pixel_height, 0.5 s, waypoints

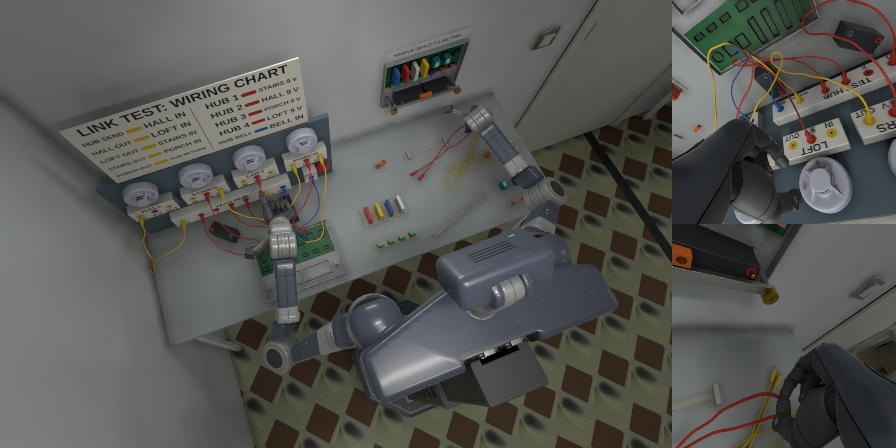R 440 1303 864, 0 100 0, 43 0 90, 0, tips 17 40 107, 19 52 108, 7 45 63, -10 43 56, -22 42 51. L -246 1148 527, -45 0 89, -23 -97 -11, 16, tips 15 -25 125, 15 -69 125, 6 -44 74, -10 -40 66, -22 -39 60. Base. Camera 1474, -3 93 36, 100 3 0

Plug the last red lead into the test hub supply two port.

R456120257500500500501t502515490i503486490m500500500r500500501l501499500 L264196326500500500501t500501500i500500500m500500500r500500500l500500500 B500500500
